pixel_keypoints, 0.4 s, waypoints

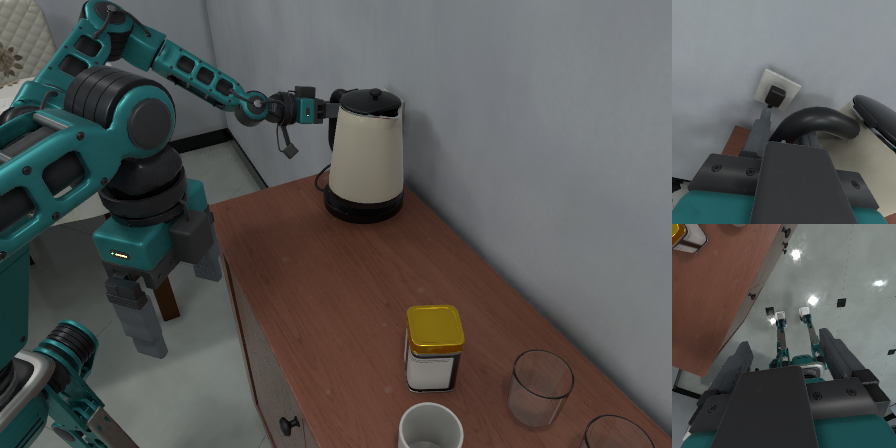R -155 79 527, 3 78 63, -33 60 -73, 94. L 21 -248 1145, 91 -9 41, 41 30 -86, 36. Camera 716, -3 -78 -63

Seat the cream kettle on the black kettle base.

R314474499372561499311683499 L451328529503326542499324514
